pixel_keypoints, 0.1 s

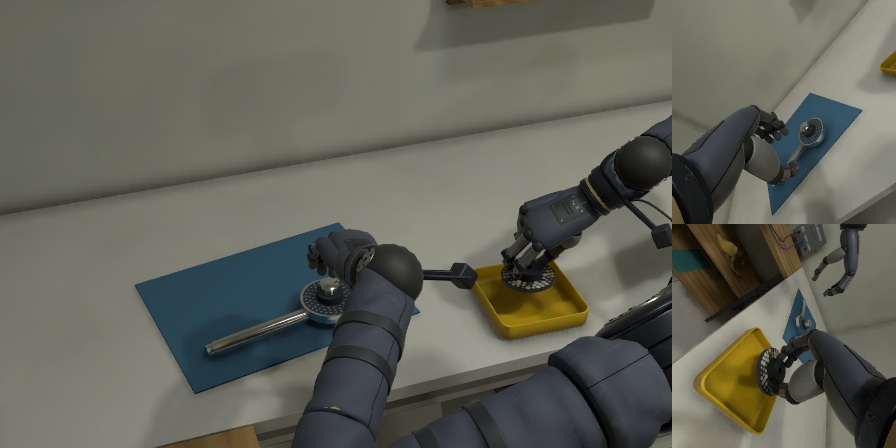R 286 59 1366, -22 56 80, -90 20 -39, 29, tips 15 25 124, 24 72 125, 6 67 124, -10 43 56, -22 42 51. L 13 86 1224, -23 58 78, 14 82 -56, 44, tips 15 -17 124, 21 -76 125, 4 -76 125, -13 -77 122, -28 -78 110. Base. Camera 926, 0 -81 -58

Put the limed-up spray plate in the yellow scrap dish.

R726494503701558500682566505t502513497i498489497m500498499r499500500l501499501 L533518500512629499505563501t500500500i500500500m500500500l500501500 B500500500
